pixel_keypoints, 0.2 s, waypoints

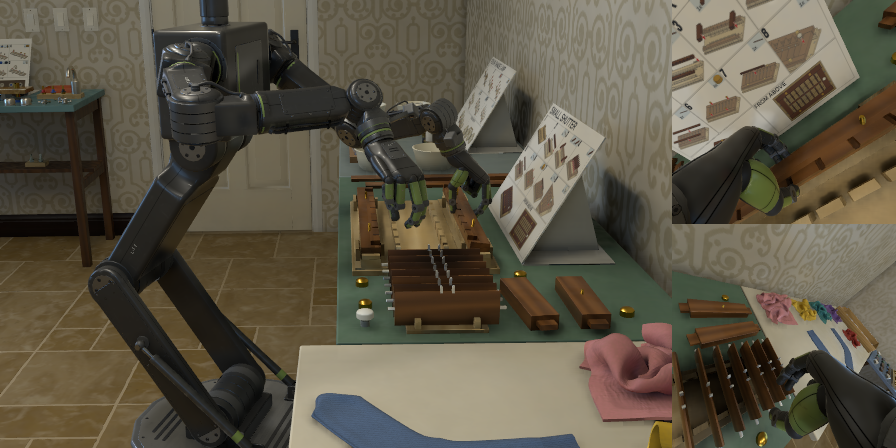R 121 -12 1479, 2 95 30, 57 24 -79, 32, tips 15 24 124, 24 70 125, 6 70 125, -10 40 67, -21 39 59. L 293 -32 1891, -19 94 30, -98 -18 -7, 33, tips 16 -23 124, 24 -71 125, 6 -71 125, -10 -43 56, -22 -42 51. Base. Camera 588, -2 -95 -30

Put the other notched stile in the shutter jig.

R567390500556482501577493499t500500500i500500500m500500500r500500500l499500500 L640402500619476500636481500t503470490i498515496m500515495r500500500l500500500 B500500500
